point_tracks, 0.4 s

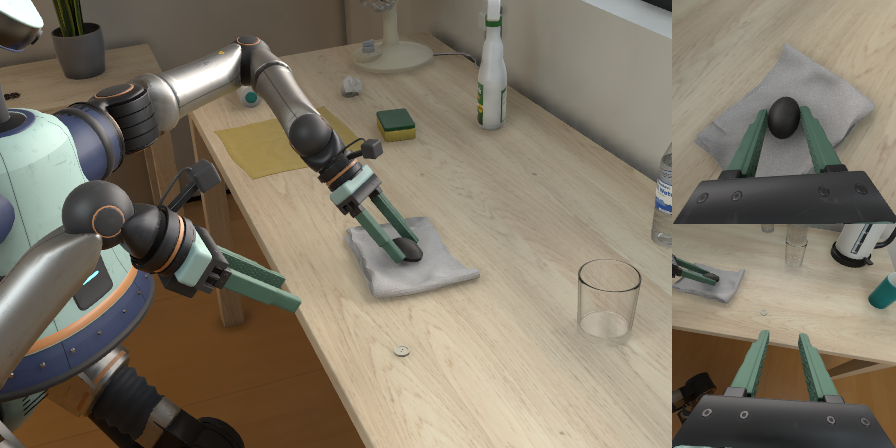R -62 74 976, 74 36 57, 41 44 -80, 39. L 107 35 1381, 64 76 6, -47 46 -76, 43. Camera 745, -7 -87 -50
0: (190.1, 252.7, 0.908)
1: (270.3, 276.8, 1.000)
2: (289.1, 303.1, 0.952)
10: (353.8, 187.3, 1.373)
11: (394.3, 255.1, 1.357)
12: (410.6, 236.0, 1.405)

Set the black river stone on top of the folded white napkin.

0: (190.0, 252.8, 0.908)
1: (270.2, 276.8, 1.000)
2: (289.1, 303.2, 0.952)
10: (353.8, 192.7, 1.378)
11: (394.9, 259.5, 1.364)
12: (410.0, 241.7, 1.408)
